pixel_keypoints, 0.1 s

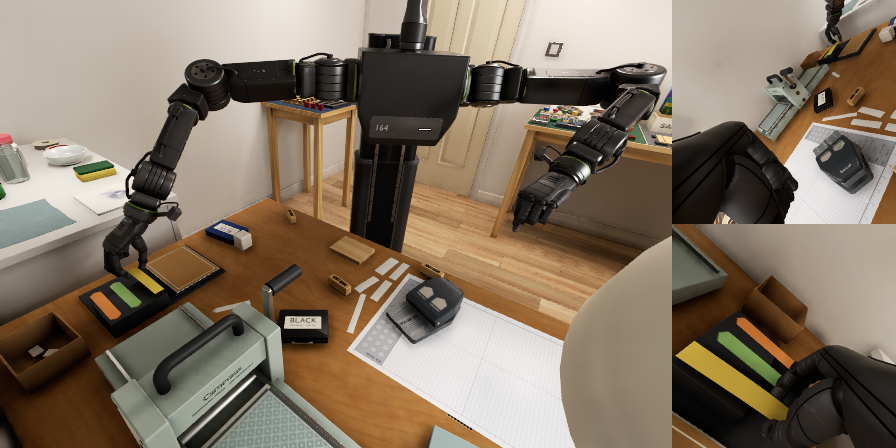R -443 100 697, -4 85 53, -64 39 -67, 18, tips 12 23 105, 20 53 105, 6 55 105, -8 34 55, -18 33 49. L 353 6 618, -20 88 43, 84 -7 54, 0, tips 18 -37 67, 14 -40 105, 5 -37 63, -9 -34 55, -19 -32 50. Base. Camera 520, 4 -85 -53

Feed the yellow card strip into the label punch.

R294468489316537483306545496t501504500i500499500m500498499r500500500l500500500 L710415500t500500500i500500501m500500500r500500500l500500501 B500500500
